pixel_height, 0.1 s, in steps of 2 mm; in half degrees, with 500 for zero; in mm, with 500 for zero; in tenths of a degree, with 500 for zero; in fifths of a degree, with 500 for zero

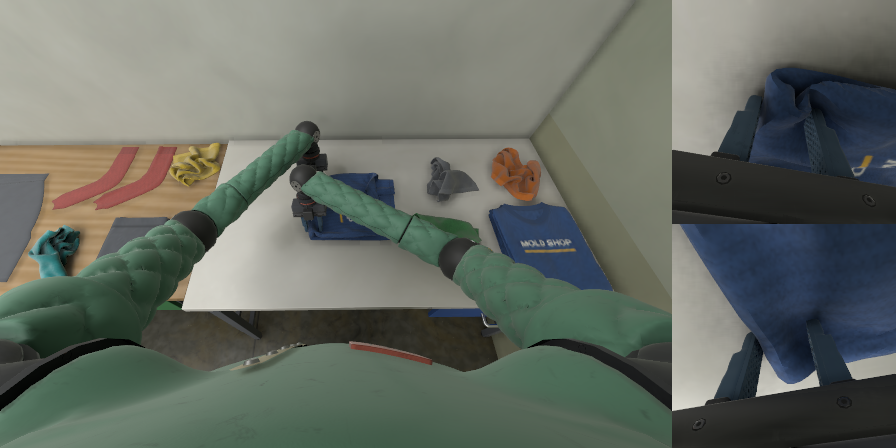R -80 835 495, 9 96 -26, 100 -9 -1, 40. L -79 833 695, 9 96 -26, 100 -10 0, 39. Base. Head 0 58. Camera 1675, 0 85 52, 100 0 0

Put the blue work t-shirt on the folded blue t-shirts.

R313227419500500500490 L316184419500500501490 B500500500 E500500
